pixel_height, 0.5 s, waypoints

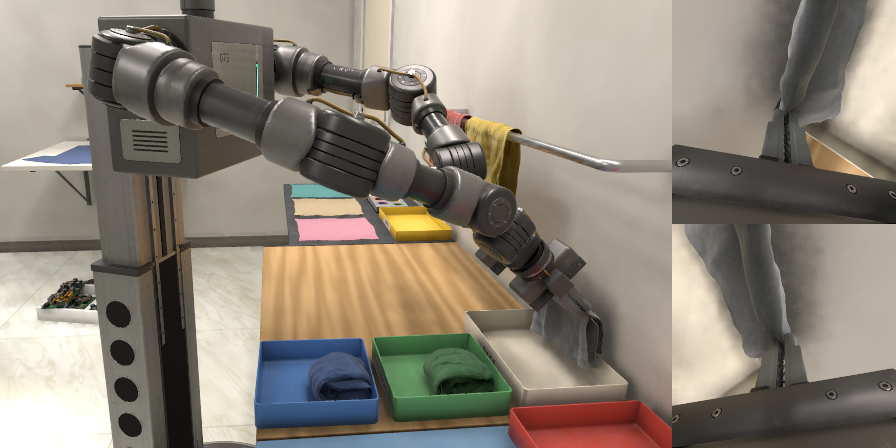R 418 396 880, 73 67 17, 66 -74 8, 4. L 400 395 1022, 75 66 0, -66 75 -8, 3. Base. Camera 537, 0 28 96, 100 -1 0

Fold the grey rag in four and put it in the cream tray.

R579308138501499494496 L540276138499500495497
